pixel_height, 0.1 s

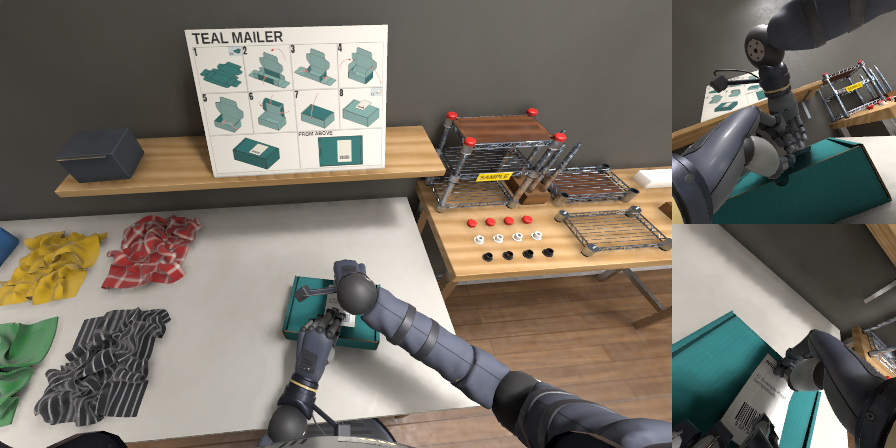R 15 652 319, -1 100 1, -6 -1 100, 0, tips 14 51 121, 22 45 123, 4 51 123, -13 51 122, -28 53 109. L 6 634 228, 41 45 79, -4 87 -48, 17, tips 14 -29 124, 24 -61 125, 6 -61 125, -10 -39 65, -21 -38 59. Base. Head 0 50. Camera 736, 0 77 64, 100 0 0

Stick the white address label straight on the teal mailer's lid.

R341290076499500499501t505517491i498491495m501494498r500500500l500500500 L337327105498500500498t502498500i500500500m500501500r500499501l501500500 B500500500 E499499
